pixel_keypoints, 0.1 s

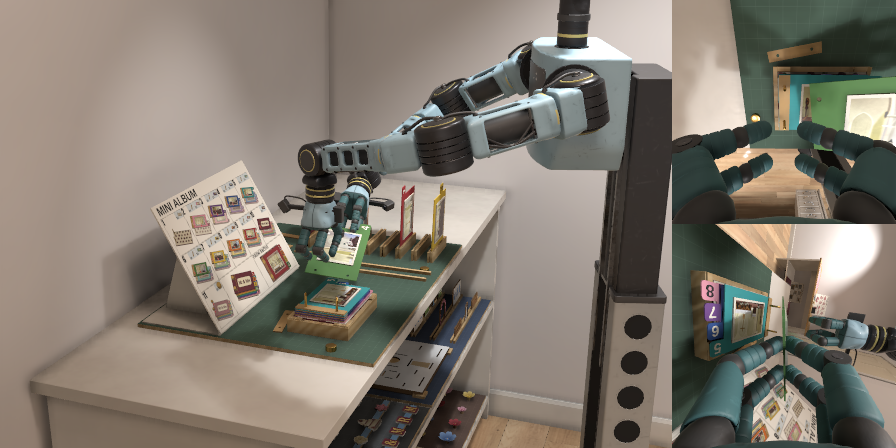R 21 13 2083, -22 61 -76, 4 -78 -63, 0, tips 19 -6 129, 19 6 130, -19 6 130, -19 -5 131. L -32 78 1912, 0 95 32, 36 -30 88, 21, tips 19 19 109, 19 -18 109, -19 -18 109, -19 18 110. Base. Camera 1669, 0 -95 -32

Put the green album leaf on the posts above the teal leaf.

R526485491510532489510521489t500521487i500466474m500464470r500536471 L483472500488549501479561498t500500500i500500500m500500500r500500499 B500500500
